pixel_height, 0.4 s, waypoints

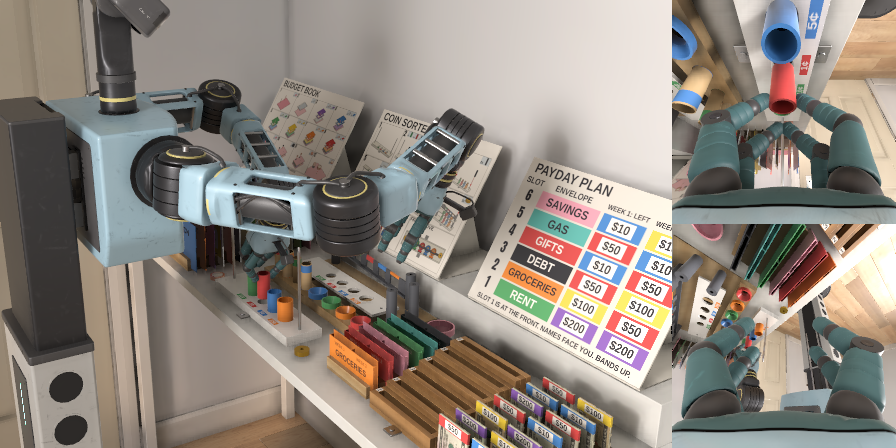R 110 537 1414, -40 91 13, -32 0 -95, 60, tips 19 -38 131, 19 38 131, -19 38 131, -19 -38 131. L -159 698 1682, -25 88 40, -85 0 -52, 21, tips 19 17 130, 19 -20 131, -19 -7 131, -19 4 131. Base. Camera 788, 0 34 94, 100 0 0

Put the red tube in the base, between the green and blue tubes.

R398242251500500500501t500499500i500500500m500500500r500499500 L259270085498500499485t500491497i500515495m500515492r500484491 B500500500
